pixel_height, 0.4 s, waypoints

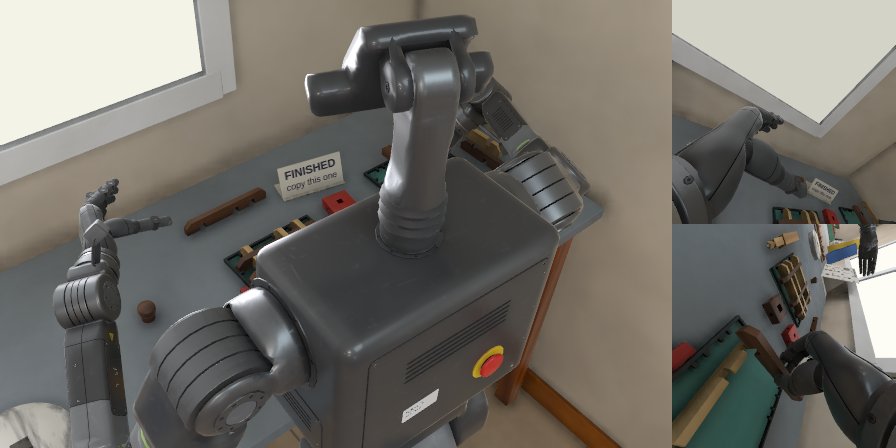R 194 981 1200, -29 88 37, -76 2 -65, 7, tips 15 38 125, 22 61 125, 3 60 125, -10 40 66, -21 39 60. L -306 780 853, 53 22 82, 81 13 -57, 96, tips 15 12 123, 21 -106 124, 4 -106 125, -13 -107 122, -28 -104 102. Base. Camera 1057, 1 69 72, 100 -2 0

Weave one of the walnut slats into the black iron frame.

R415171066500500500493t500514495i500495498m501494497r500500500l501500499 L137203278500500500500 B499500500
